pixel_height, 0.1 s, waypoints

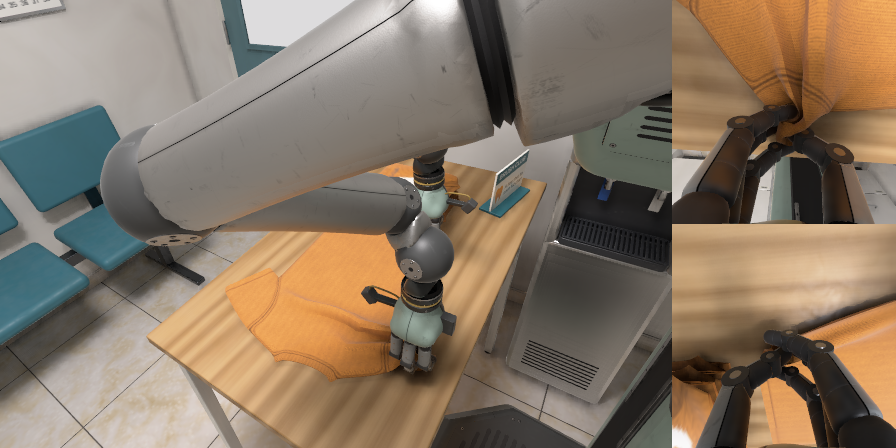R 161 565 648, 8 100 -5, -56 0 -83, 0, tips 0 0 141, 23 -12 140, 0 13 151, -23 -11 141. L 88 590 383, 0 100 -1, 56 1 83, 0, tips 0 8 142, 23 5 142, 0 -10 147, -23 10 141. Base. Camera 618, -5 61 79, 100 8 0

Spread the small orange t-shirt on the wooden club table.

R429239056499500499500t500513492i500500500m500474488r500500500 L411348044500500500499t500483489i500503499m500518492r500501499 B500500500
